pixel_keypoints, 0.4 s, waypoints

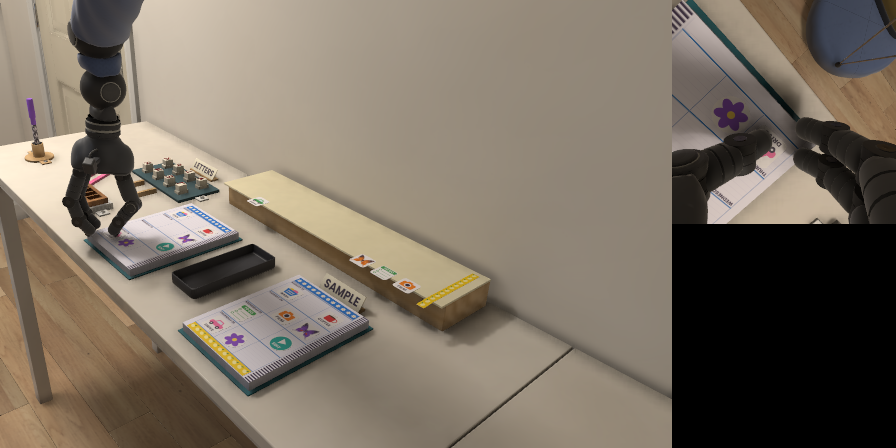R -450 0 1162, -15 91 38, -99 -15 -4, 20, tips 0 -22 177, 15 19 178, -15 20 178. Camera 530, 5 -89 -44

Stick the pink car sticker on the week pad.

R269415503277506503259501503t500501500i500500500m500501500
